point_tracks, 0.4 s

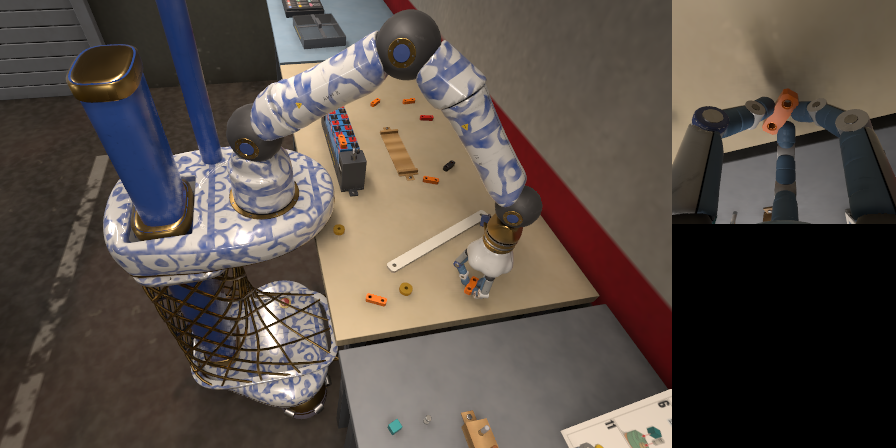R 307 134 855, -3 66 75, 80 47 -38, 15, tips 0 -18 147, 11 9 145, -11 9 145. Base. Camera 1607, 3 -66 -75
0: (491.5, 250.9, 0.765)
1: (466.0, 279.4, 0.862)
2: (480.9, 287.8, 0.849)
3: (0.000, -0.018, 0.147)
4: (0.011, 0.009, 0.145)
5: (-0.011, 0.009, 0.145)
base: (0.000, 0.000, 0.000)

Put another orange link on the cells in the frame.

0: (466.0, 206.1, 0.780)
1: (445.4, 241.0, 0.873)
2: (454.1, 244.7, 0.867)
3: (0.000, -0.008, 0.142)
4: (0.006, 0.003, 0.141)
5: (-0.005, 0.003, 0.141)
